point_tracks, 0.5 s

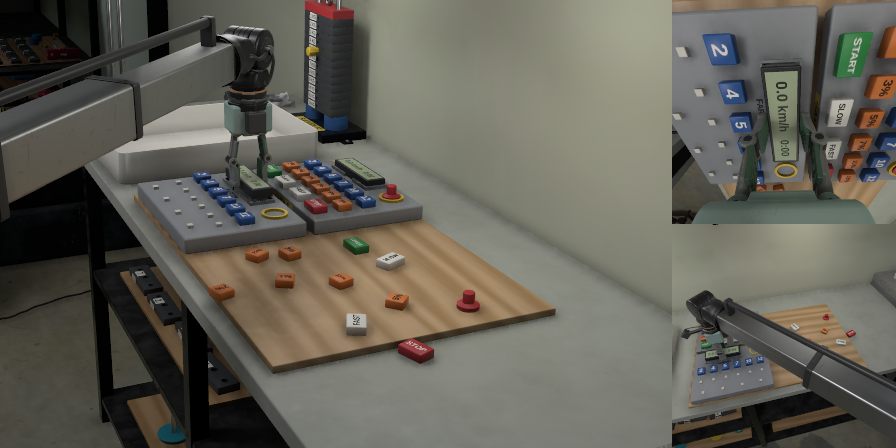R -154 -84 1724, -3 93 36, 90 -13 41, 38. Base. Camera 618, 3 -93 -36
0: (247.1, 109.2, 1.681)
1: (232.1, 177.2, 1.712)
2: (262.8, 173.5, 1.736)
base: (0.000, 0.000, 0.000)

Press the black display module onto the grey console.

0: (247.3, 113.3, 1.684)
1: (242.4, 180.0, 1.723)
2: (253.1, 178.6, 1.732)
